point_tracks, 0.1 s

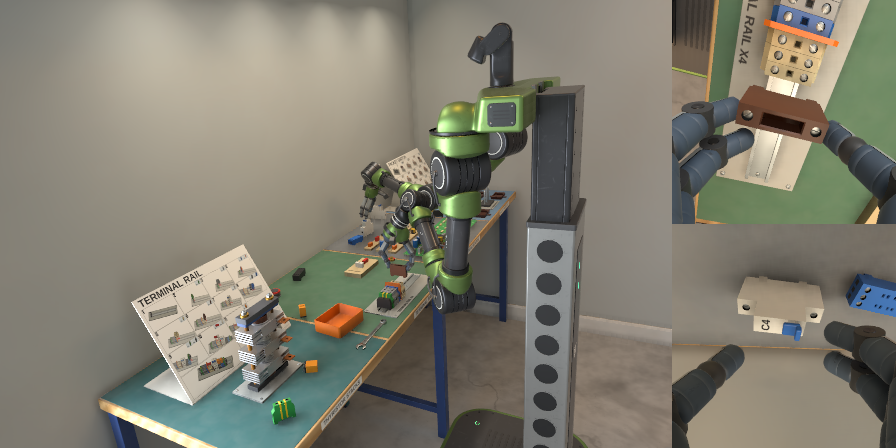R 145 -55 2290, -18 86 48, -42 38 -83, 55, tips 0 -37 145, 12 36 147, -12 35 146. L 214 139 1693, 10 95 30, -93 -1 37, 48, tips 0 33 145, 12 -36 147, -12 -28 146. Base. Camera 779, -10 -95 -31
0: (371.8, 188.1, 2.232)
1: (369.2, 208.3, 2.321)
2: (363.3, 214.1, 2.259)
3: (0.000, -0.037, 0.145)
4: (0.012, 0.036, 0.147)
5: (-0.012, 0.035, 0.146)
10: (395.0, 230.5, 1.657)
11: (387.8, 263.1, 1.706)
12: (407.2, 264.0, 1.680)
13: (0.000, 0.033, 0.145)
14: (0.012, -0.036, 0.147)
15: (-0.012, -0.028, 0.146)
base: (0.000, 0.000, 0.000)

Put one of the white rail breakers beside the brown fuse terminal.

0: (371.5, 189.1, 2.241)
1: (368.8, 209.0, 2.330)
2: (362.7, 214.9, 2.268)
5: (-0.012, 0.036, 0.146)
10: (395.0, 230.5, 1.657)
11: (389.9, 263.2, 1.703)
12: (405.0, 263.9, 1.683)
13: (0.000, 0.027, 0.144)
14: (0.012, -0.026, 0.145)
